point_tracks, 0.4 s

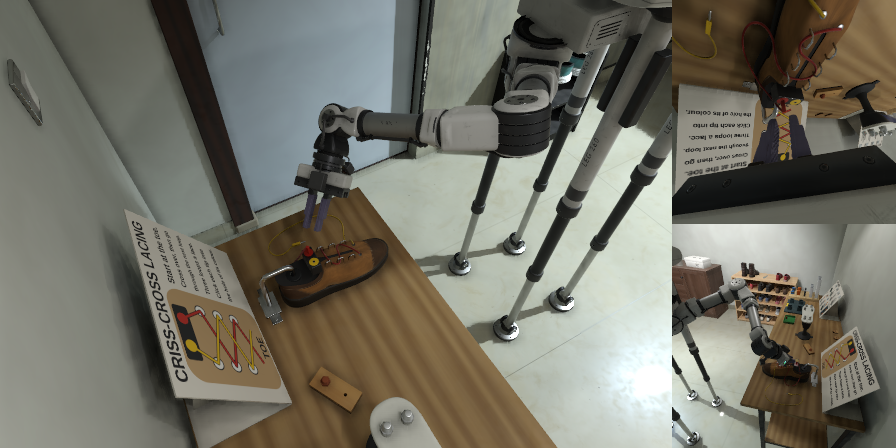R -50 0 984, -24 96 14, 92 28 -29, 16. Camera 1734, -6 -62 -78
0: (325.3, 169.0, 0.967)
1: (304.5, 220.9, 0.989)
2: (319.4, 225.5, 0.979)

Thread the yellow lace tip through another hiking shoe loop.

0: (314.5, 169.3, 0.971)
1: (297.9, 218.2, 1.020)
2: (311.6, 224.2, 1.002)
